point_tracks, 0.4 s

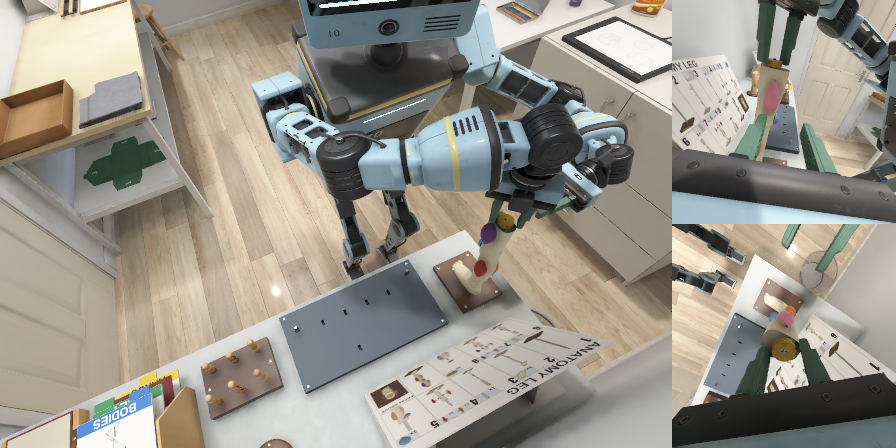R 334 -11 683, 11 56 82, 92 26 -30, 39. L 435 -44 774, -90 44 -7, -40 -73 56, 45. Base. Camera 907, -11 -56 -82
0: (527.4, 175.9, 0.585)
1: (490.5, 213.4, 0.692)
2: (522.8, 221.1, 0.674)
10: (578.1, 180.0, 0.782)
11: (521.7, 193.3, 0.792)
12: (542.5, 213.7, 0.756)
base: (0.000, 0.000, 0.000)

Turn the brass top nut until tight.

0: (527.7, 175.5, 0.585)
1: (494.5, 223.8, 0.677)
2: (518.2, 210.6, 0.689)
